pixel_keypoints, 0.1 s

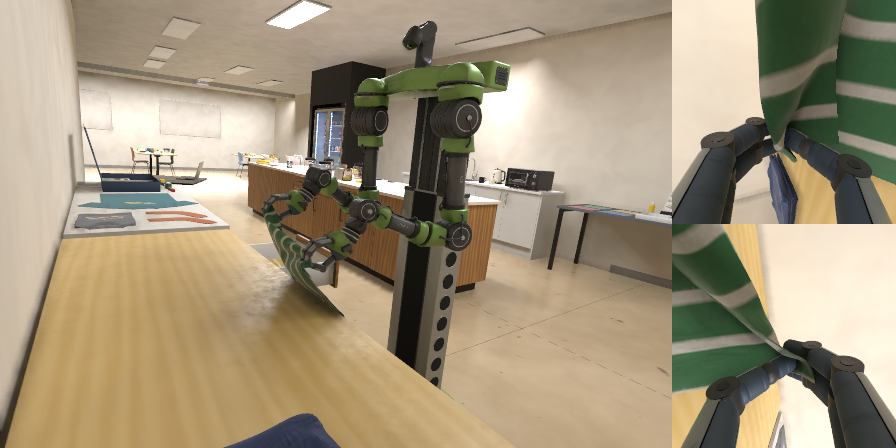R -242 -46 1293, -83 29 -47, -13 -93 -33, 0, tips 0 3 139, 12 8 146, -12 6 146. L -83 108 1060, -81 38 -44, 22 90 38, 0, tips 0 7 142, 12 -7 144, -12 -9 145. Base. Camera 1309, 7 -98 -21

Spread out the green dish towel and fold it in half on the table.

R460466500t500513493i500481489m500482490 L504529500t500481489i500516493m500516492 B500500500
